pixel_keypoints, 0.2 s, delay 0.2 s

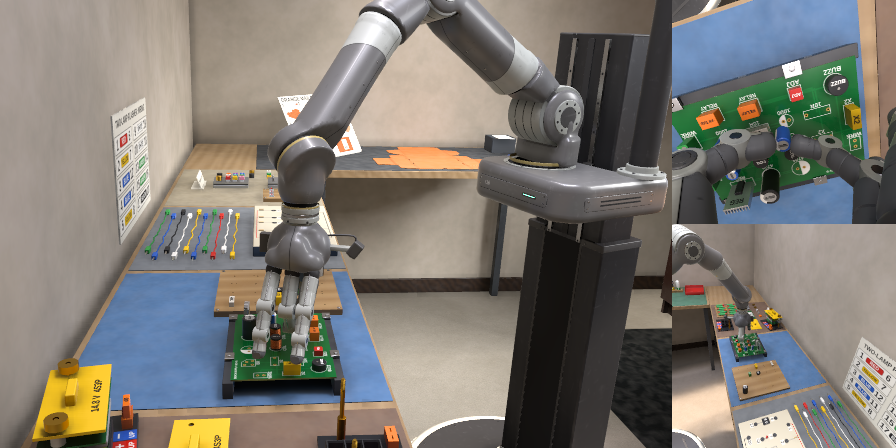R -63 165 1040, -4 97 25, -21 24 -95, 12, tips 0 -19 158, 30 110 169, 0 16 160, -30 106 171. Base. Camera 518, 3 -96 -29

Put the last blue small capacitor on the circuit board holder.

R463549496462650491460657501t500502499i500501500m500497499r500500500 B500500500
